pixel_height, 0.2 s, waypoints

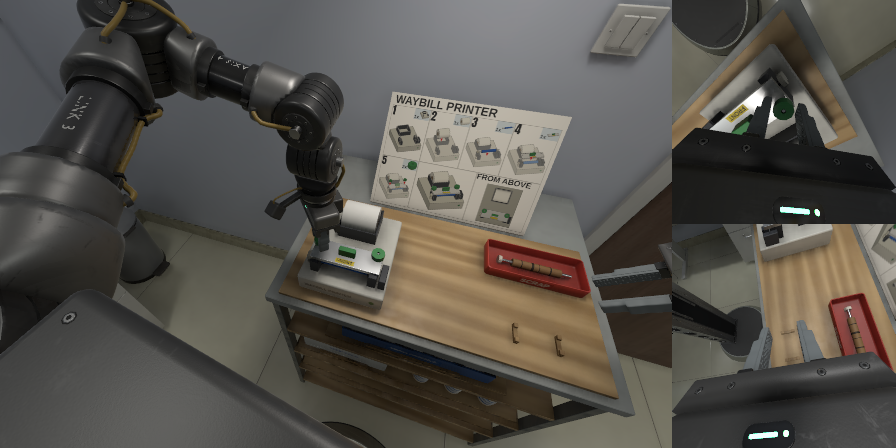R 417 406 217, -67 71 22, 31 0 95, 36. L -34 485 388, 0 100 0, -35 0 94, 34. Base. Camera 606, 0 75 66, 100 0 0

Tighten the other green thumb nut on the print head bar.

R606292200500501499500 L319237122500501500480 B500500500
